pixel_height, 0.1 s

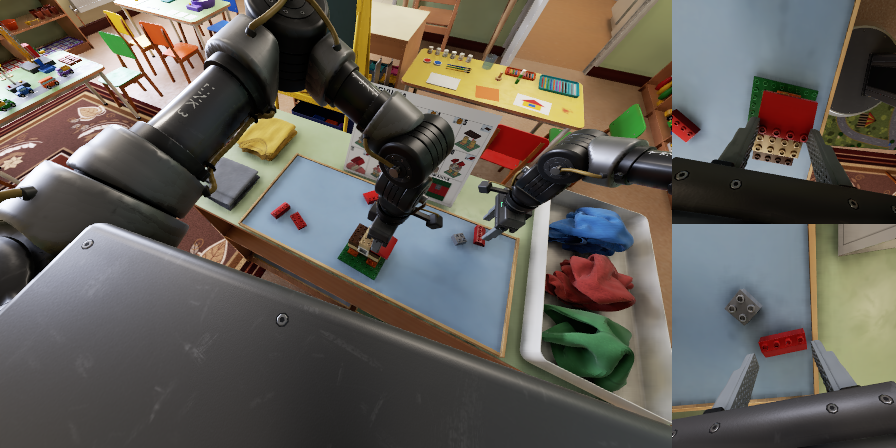R 455 593 325, 0 100 0, 35 0 94, 63. L 114 514 250, 0 100 0, -54 0 -84, 56. Base. Camera 666, 0 87 49, 100 0 0

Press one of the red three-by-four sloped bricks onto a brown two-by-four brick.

R487226073 L380236150500499500490 B500500500
